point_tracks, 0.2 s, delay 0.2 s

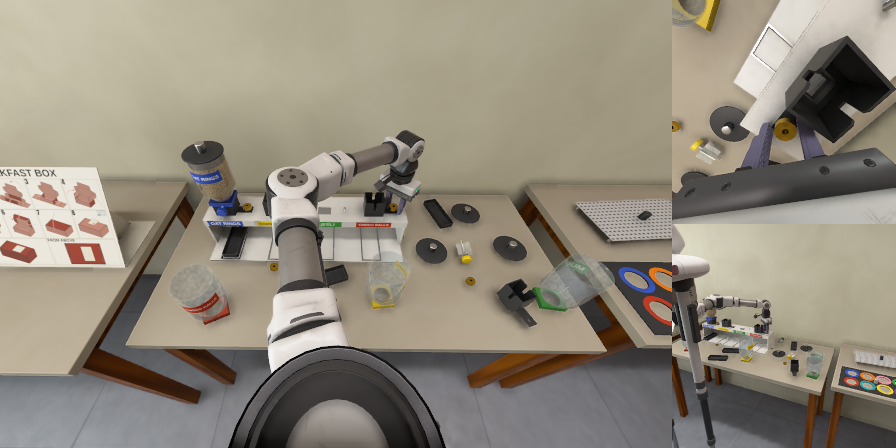R 188 -54 827, 1 66 75, -76 -48 43, 34. Base. Head 1 49. Camera 735, 0 -66 -75
0: (399.8, 177.1, 0.736)
1: (400.3, 210.2, 0.815)
2: (385.9, 202.6, 0.838)
base: (0.000, 0.000, 0.000)
head: (0.009, 0.848)

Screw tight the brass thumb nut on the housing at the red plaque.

0: (399.7, 176.7, 0.736)
1: (400.9, 208.8, 0.818)
2: (385.0, 203.2, 0.835)
